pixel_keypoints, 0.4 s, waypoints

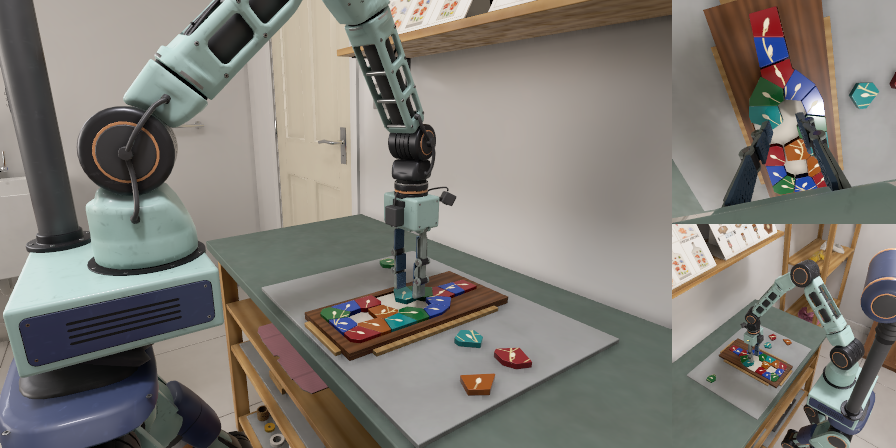R 148 118 849, 3 96 27, 53 22 -82, 43. Base. Camera 419, -3 -96 -27

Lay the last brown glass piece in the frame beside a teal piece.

R612541291600629312617656287 B500500500
